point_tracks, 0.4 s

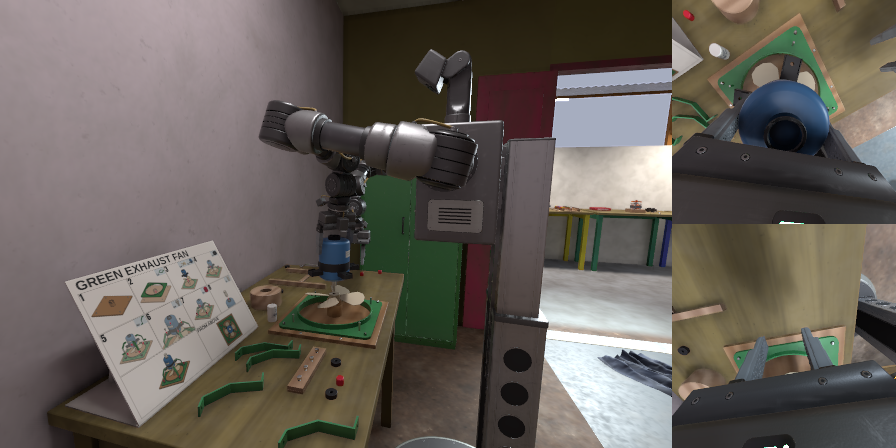R 73 143 1249, -1 99 14, 97 4 -23, 48. L -7 78 1034, -10 95 31, 87 -7 49, 96. Base. Camera 459, 0 -99 -14
0: (354.2, 229.4, 1.233)
1: (345.2, 259.4, 1.257)
2: (362.4, 260.5, 1.242)
10: (336.9, 211.6, 0.997)
11: (348.2, 245.5, 1.063)
12: (316.8, 249.3, 1.005)
base: (0.000, 0.000, 0.000)

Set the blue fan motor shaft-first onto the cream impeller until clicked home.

0: (354.5, 229.3, 1.232)
1: (345.4, 259.2, 1.257)
2: (362.7, 260.4, 1.241)
10: (337.1, 213.6, 0.997)
11: (347.3, 247.6, 1.060)
12: (318.3, 251.0, 1.008)
